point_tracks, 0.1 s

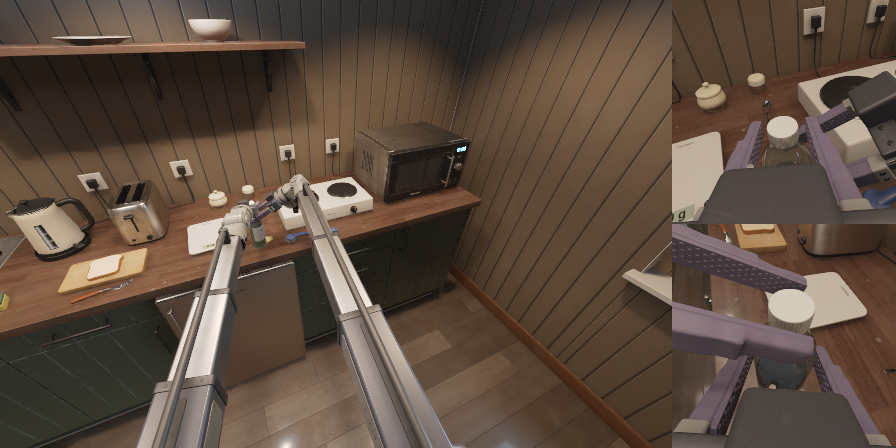R -332 -30 1069, -82 50 29, -8 -59 80, 58. L -332 -77 1032, -12 -30 94, 99 -8 10, 42. Camera 1676, 0 -80 -60
0: (275.4, 200.1, 1.034)
1: (251.4, 221.2, 1.038)
2: (254.7, 210.2, 1.100)
10: (243.6, 211.2, 0.918)
11: (258.1, 202.6, 1.035)
12: (241.8, 203.7, 1.028)

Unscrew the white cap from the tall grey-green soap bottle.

0: (275.4, 200.0, 1.035)
1: (251.5, 220.9, 1.040)
2: (254.5, 210.5, 1.098)
10: (238.4, 211.2, 0.917)
11: (257.8, 203.2, 1.031)
12: (241.9, 203.0, 1.032)
